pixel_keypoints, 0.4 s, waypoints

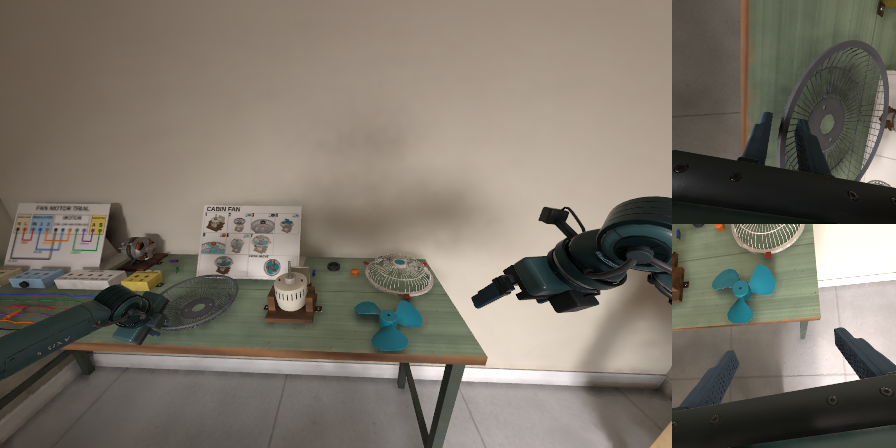R 309 131 406, -6 58 81, 99 -4 10, 110. L -493 285 642, -20 58 79, 20 -77 61, 27. Base. Head 7 21. Camera 542, 0 -93 -36

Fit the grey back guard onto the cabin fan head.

R733566500 L307636529332640524321666526
